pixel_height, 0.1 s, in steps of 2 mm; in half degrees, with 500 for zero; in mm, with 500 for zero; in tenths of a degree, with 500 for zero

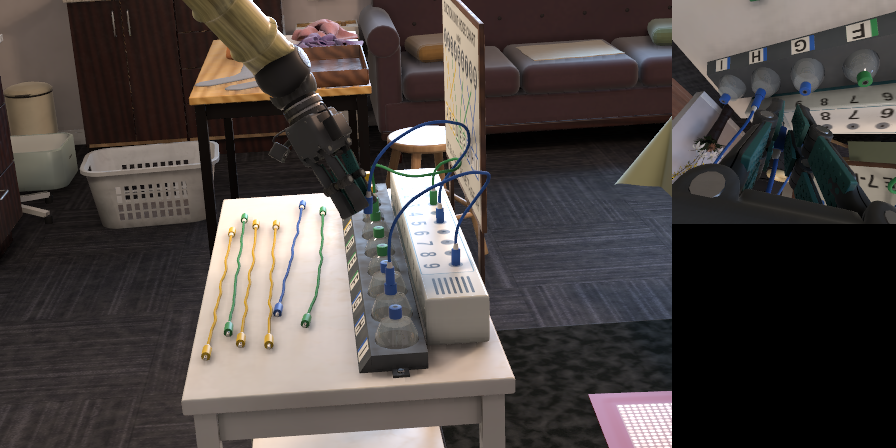R -2 533 1616, 44 85 -30, 52 4 86, 12. Base. Camera 1515, -2 33 94, 100 6 0

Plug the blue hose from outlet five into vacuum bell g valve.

R366207483500503492494
